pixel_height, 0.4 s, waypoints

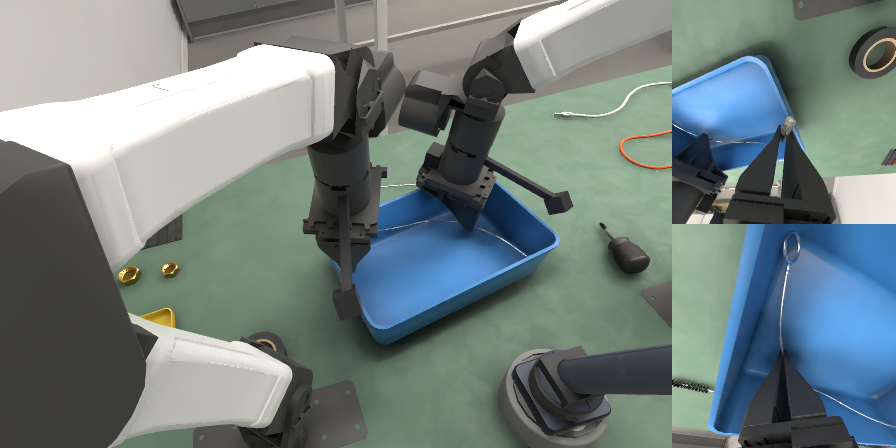R 160 482 409, -13 99 3, -50 -4 -87, 2. L -25 403 290, 1 98 20, -99 -2 14, 9. Camera 500, -8 74 66, 99 10 0

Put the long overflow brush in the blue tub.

R469224018500500500499 L361275081506470502499
